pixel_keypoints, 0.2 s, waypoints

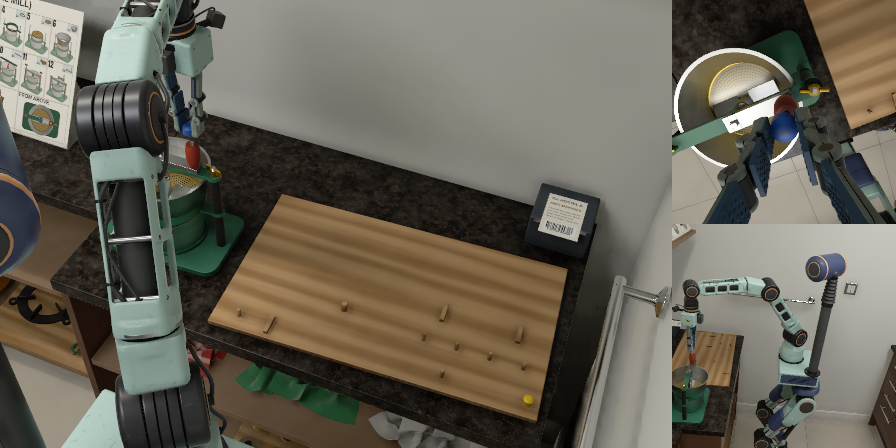R -255 -178 1421, -2 71 71, 88 34 -32, 23. Base. Camera 2013, 2 -71 -71

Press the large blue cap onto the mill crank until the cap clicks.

R321257515325341511335345517
